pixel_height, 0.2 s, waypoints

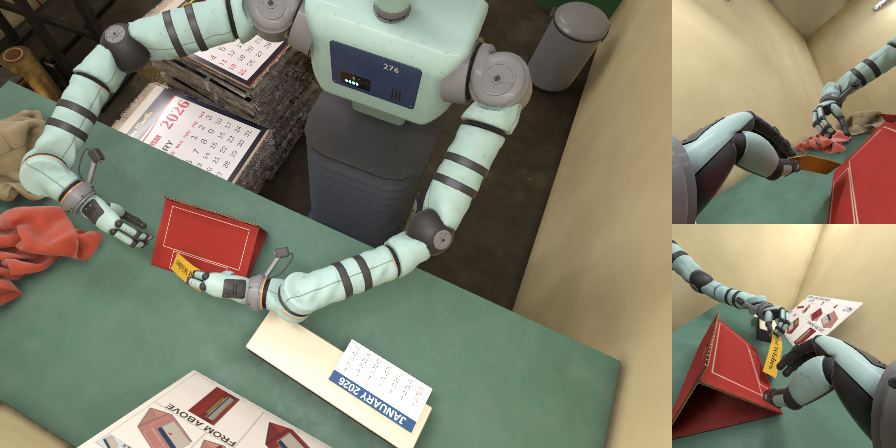R -368 819 376, 57 82 1, 48 -33 -81, 29, tips 13 18 105, 18 60 105, 4 60 106. L -244 810 280, -74 57 37, 67 69 27, 0, tips 12 -26 105, 17 -36 99, 5 -38 98. Base. Camera 904, 2 90 44, 100 -2 0

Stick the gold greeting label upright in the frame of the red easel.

R146241076513493511500t500500500 L197275094500500500501t500499500i500500500m500501500 B500500500
